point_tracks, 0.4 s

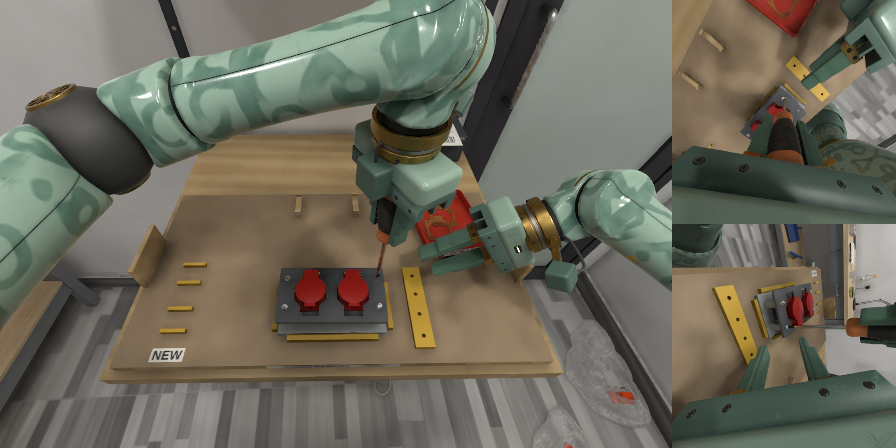R 144 54 453, -82 38 43, -57 -52 -64, 42. L 65 1 384, -1 63 77, 51 67 -54, 30. Base. Head 0 50. Camera 501, 0 -64 -77
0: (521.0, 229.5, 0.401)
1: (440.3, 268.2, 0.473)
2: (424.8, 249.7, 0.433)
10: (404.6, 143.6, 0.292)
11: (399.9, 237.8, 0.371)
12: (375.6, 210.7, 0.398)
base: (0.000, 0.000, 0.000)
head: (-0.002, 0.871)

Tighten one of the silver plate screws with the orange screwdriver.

0: (520.8, 229.6, 0.401)
1: (440.2, 268.3, 0.473)
2: (424.7, 249.8, 0.433)
10: (403.4, 141.6, 0.292)
11: (394.8, 223.6, 0.383)
12: (378.6, 222.1, 0.385)
